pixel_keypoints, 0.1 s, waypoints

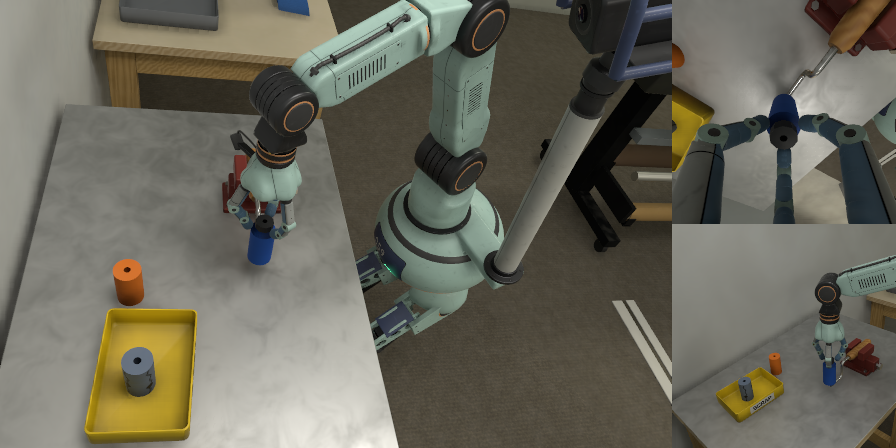R -123 -5 910, -20 65 73, 95 -5 32, 38, tips 0 -27 146, 23 14 147, -24 14 146. Base. Camera 828, 20 -65 -73

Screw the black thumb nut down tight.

R436419500410500496445490504i501500500m500500500 B500500500
